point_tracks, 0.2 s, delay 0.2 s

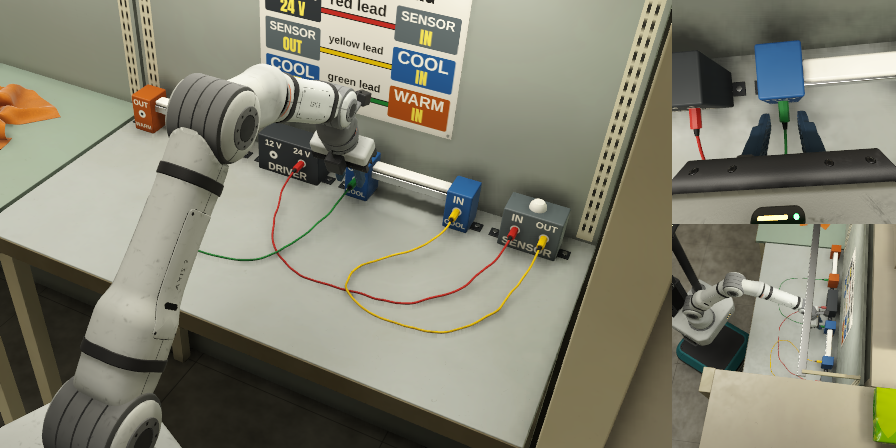R 28 -91 1495, 15 49 86, 90 30 -33, 32. Camera 917, 4 -79 -61
0: (340.2, 139.8, 1.392)
1: (337.3, 172.3, 1.504)
2: (361.8, 179.7, 1.487)

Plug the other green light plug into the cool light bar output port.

0: (324.0, 134.5, 1.316)
1: (322.2, 169.3, 1.428)
2: (347.8, 177.1, 1.410)
